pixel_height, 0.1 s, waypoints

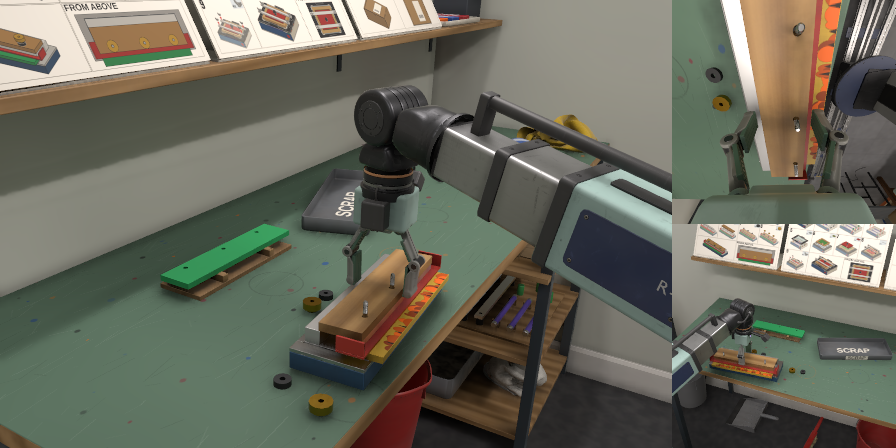R 74 397 815, 0 100 0, 90 0 -44, 69. Base. Camera 469, 1 36 93, 100 -3 0

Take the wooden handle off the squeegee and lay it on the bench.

R380283068499499501481 B500500500
